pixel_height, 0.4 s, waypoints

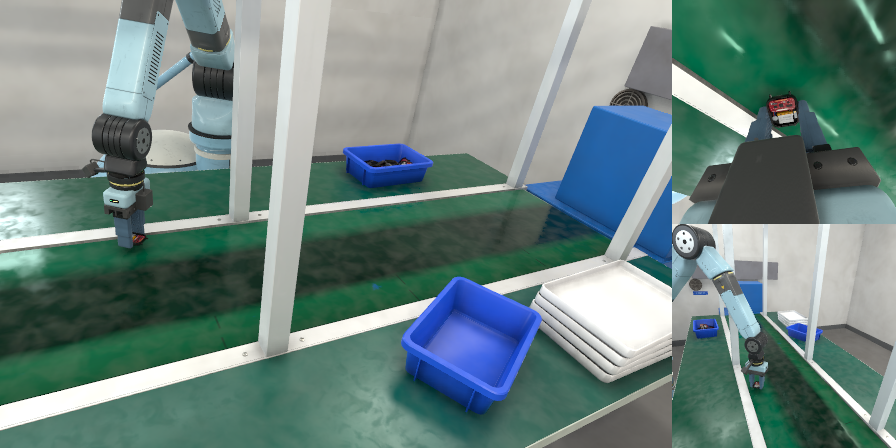R -362 567 851, 0 100 0, -15 0 -99, 38. Camera 591, 7 49 87, 99 -14 0

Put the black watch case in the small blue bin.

R144164159499519493495
